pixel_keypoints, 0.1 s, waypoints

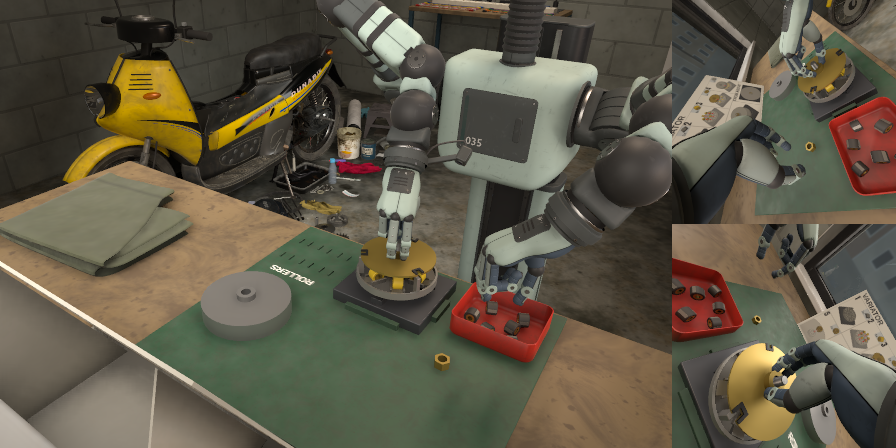R 95 35 801, -5 87 48, -26 46 -85, 19, tips 12 22 104, 21 53 105, 5 55 106, -8 36 47. L 202 86 647, -1 87 50, 99 9 -14, 14, tips 13 -21 105, 13 -58 106, 6 -36 62, -9 -34 55. Base. Camera 519, 1 -87 -49

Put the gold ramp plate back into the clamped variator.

R571428502563531495561543510t504531487i496484494m500484493r500499501 L683473499677606500652601500i500500500m500500500r500501499 B500500500
